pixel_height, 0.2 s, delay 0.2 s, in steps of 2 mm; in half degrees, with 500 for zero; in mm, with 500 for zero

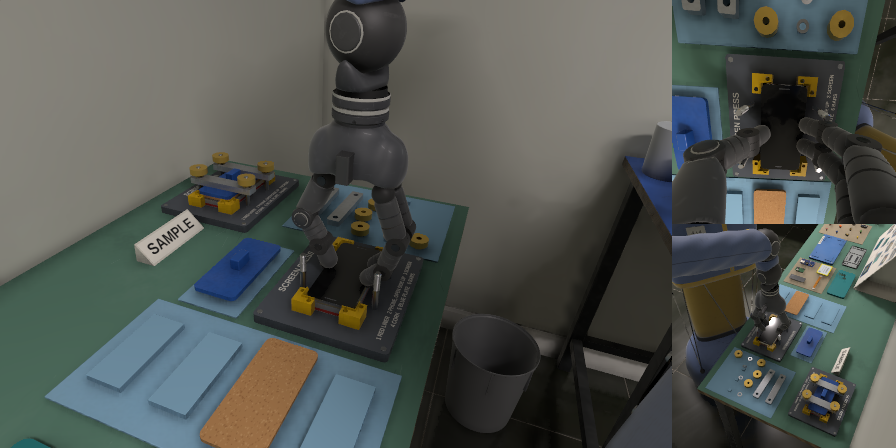R 30 307 449, 0 100 0, 93 0 -36, 36, tips 0 -30 177, 15 29 178, -15 29 178. Camera 1157, 2 50 87, 100 -4 0

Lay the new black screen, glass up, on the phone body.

R349261422500500500485t500510497i500494498m500493498
